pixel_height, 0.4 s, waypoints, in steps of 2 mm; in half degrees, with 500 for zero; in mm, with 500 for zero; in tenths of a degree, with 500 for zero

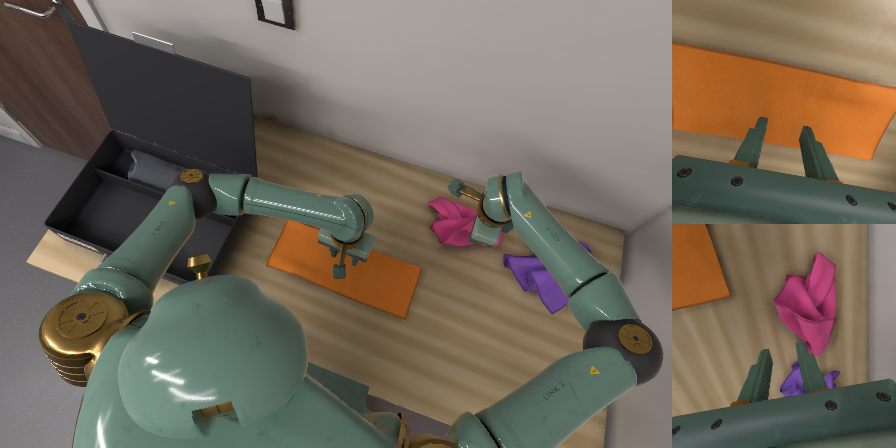R 322 886 390, 5 99 12, 35 -12 93, 30. L 38 961 358, 0 100 0, -91 0 40, 39. Base. Camera 1838, 2 91 41, 100 -2 0

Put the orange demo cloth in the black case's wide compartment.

R480229477502500499500 L344266408500495499500 B500500500
